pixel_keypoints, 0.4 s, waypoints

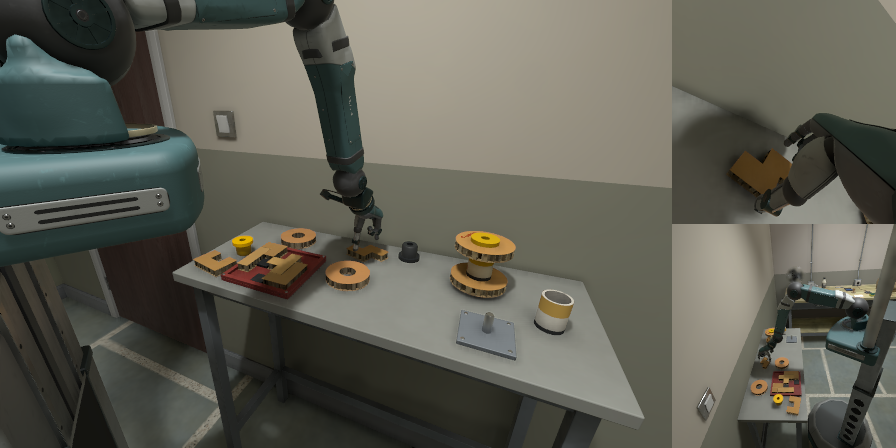R 88 48 898, -6 89 45, 70 -28 66, 54, tips 15 -1 124, 15 94 126, 6 43 74. Base. Camera 439, -1 -92 -38

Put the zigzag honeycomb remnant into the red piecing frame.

R535477510523539512538528505t500500500i500500500m500500500 B500500500
